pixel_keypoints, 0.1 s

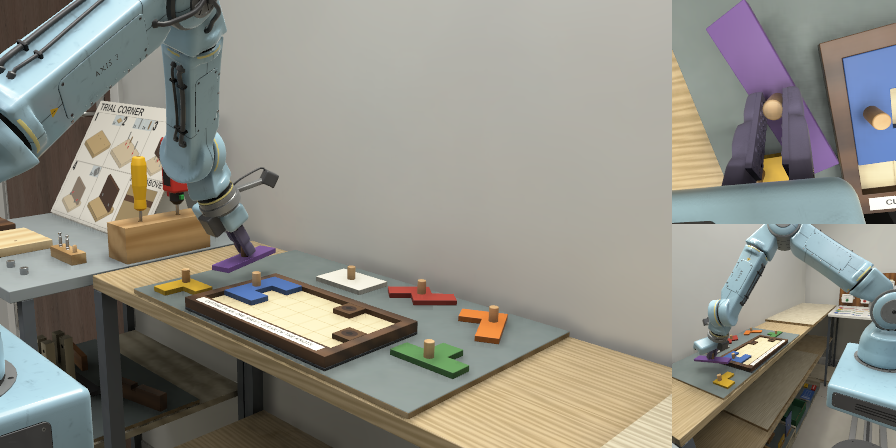R -151 39 1278, 37 77 53, 66 19 -73, 13. Base. Camera 413, 1 -97 -23

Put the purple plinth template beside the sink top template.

R384449462404531469417535476 B500500500
